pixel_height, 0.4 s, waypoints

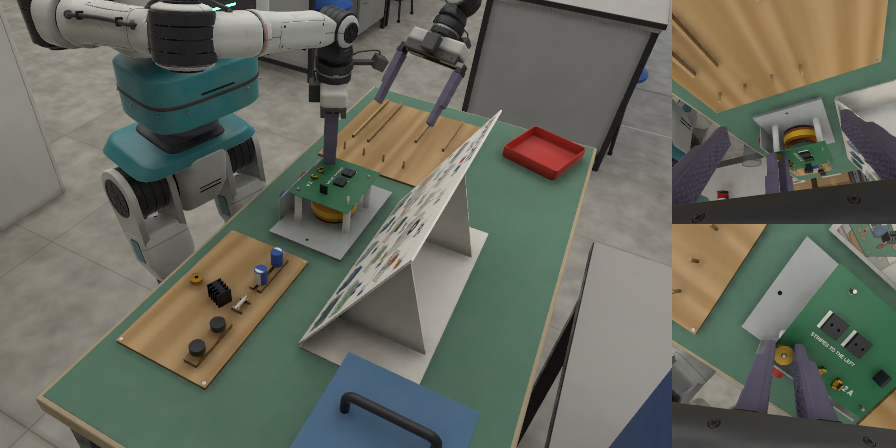R 18 598 915, 0 100 0, 2 0 -100, 20. L 181 558 1048, -42 77 -48, 75 0 -66, 128. Base. Camera 686, 3 65 76, 100 -5 0

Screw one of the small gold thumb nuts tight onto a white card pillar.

R329153087500581500480 L404107128 B500500500
